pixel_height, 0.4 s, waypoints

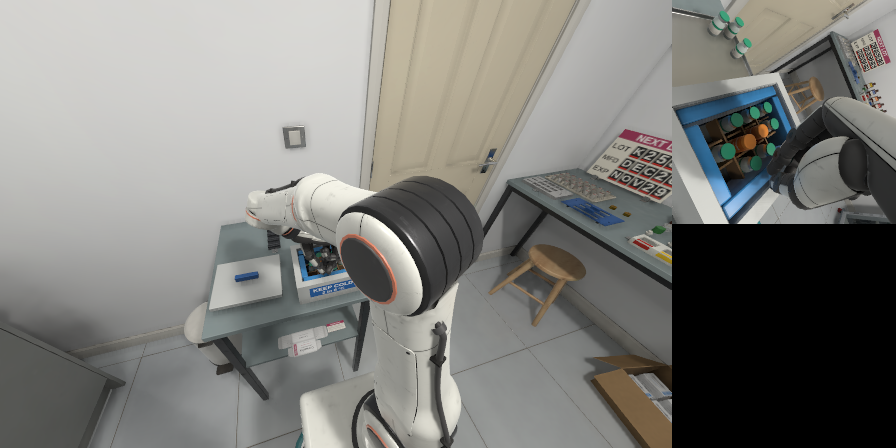R -37 584 458, 16 94 -28, 78 5 63, 0, tips 21 60 176, 34 74 178, 8 73 178, -14 59 86, -31 57 78. Base. Camera 709, 0 65 76, 100 0 0

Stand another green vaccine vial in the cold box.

R321267122t500503499i499498500m501498499r500500499l500500500 B500500500
